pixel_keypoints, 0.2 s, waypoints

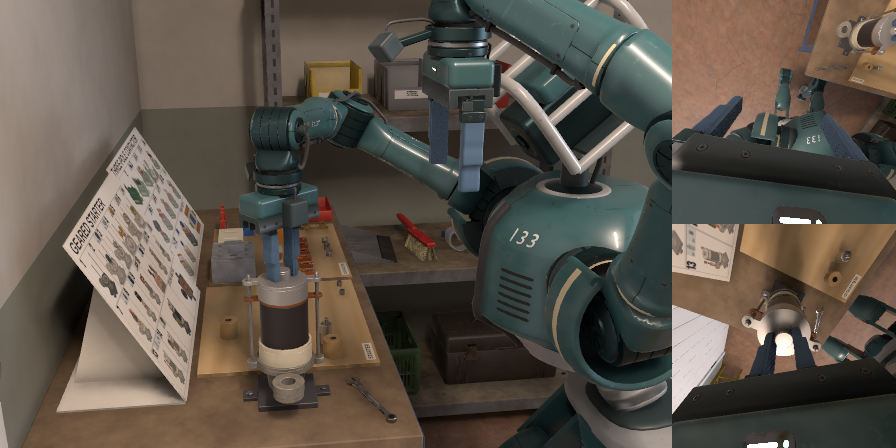R -79 67 1121, 2 95 31, 73 -22 65, 23. L 129 -64 848, 1 95 32, -14 -32 94, 110. Base. Camera 625, -1 -95 -32

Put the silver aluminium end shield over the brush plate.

R443448500431573497459559503 L618248501599392500632434500 B499500500
